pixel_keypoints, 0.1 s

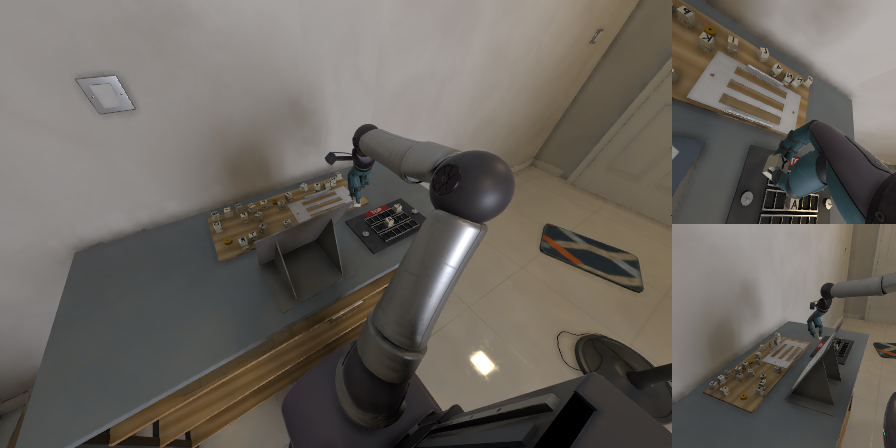R 73 -92 789, 12 87 48, -19 -45 87, 18, tips 15 30 124, 24 63 125, 6 63 125, -10 42 56, -22 41 51. Base. Head -31 44. Camera 1370, 0 -71 -70

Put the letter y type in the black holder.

R528420467531466518528460496t501513497i499494498m500494498r500500500l501500500 B500500500
